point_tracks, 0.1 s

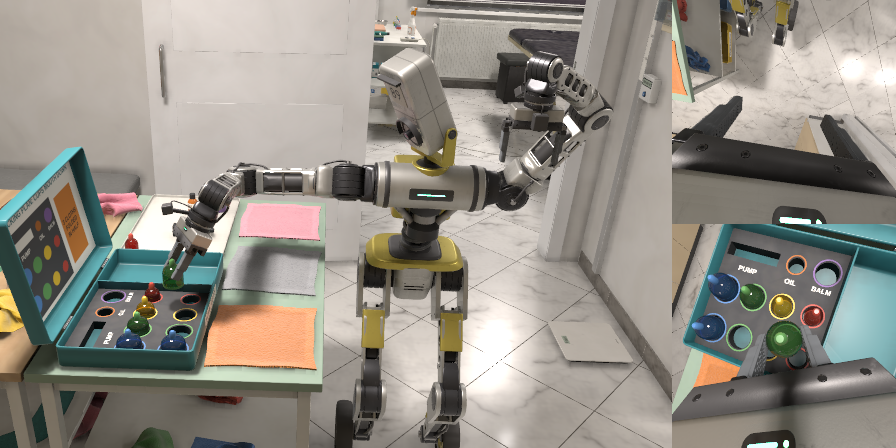R -394 111 1628, -50 86 12, -51 -40 76, 46. L 445 -153 1555, -5 90 43, 100 5 1, 110. Base. Camera 955, 5 -90 -43
0: (195.7, 226.4, 1.614)
1: (176.8, 275.2, 1.603)
2: (167.9, 263.0, 1.652)
10: (536.9, 106.0, 1.503)
11: (555.5, 158.1, 1.556)
12: (499.6, 155.3, 1.554)
base: (0.000, 0.000, 0.000)

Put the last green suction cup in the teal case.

0: (198.0, 234.7, 1.577)
1: (180.4, 285.2, 1.564)
2: (169.6, 273.7, 1.609)
10: (536.9, 106.1, 1.503)
11: (555.5, 158.1, 1.556)
12: (499.6, 155.3, 1.554)
